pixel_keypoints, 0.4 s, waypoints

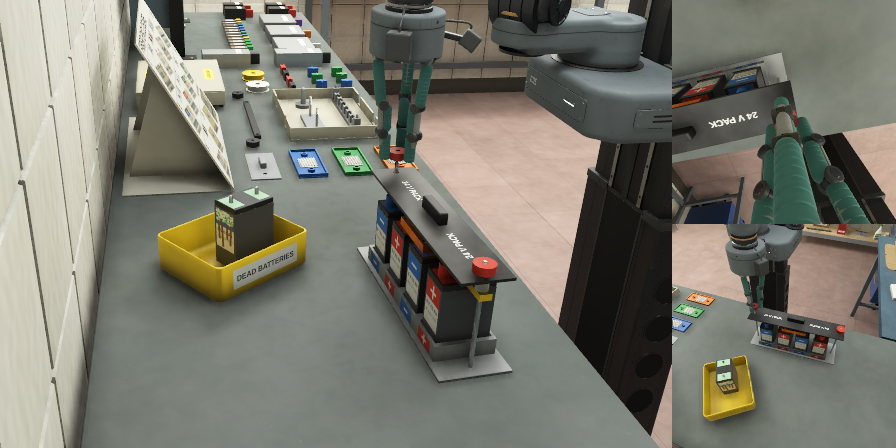R 90 -109 1105, -3 89 45, -71 -34 62, 25. Camera 561, 4 -89 -45

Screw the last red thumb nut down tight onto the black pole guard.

R567272503571398505550387501
